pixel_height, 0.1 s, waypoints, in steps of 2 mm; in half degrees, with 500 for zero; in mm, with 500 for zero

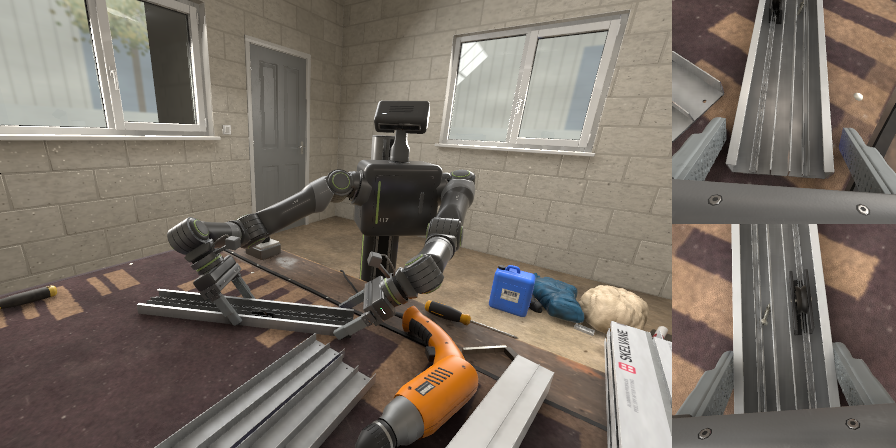R -203 411 633, 56 82 -7, -12 0 -99, 76. L 32 412 606, -78 62 9, 12 1 99, 94. Camera 1236, 1 29 96, 100 -4 0

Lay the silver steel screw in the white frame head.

R242307413500500500490 L342318412501500500502
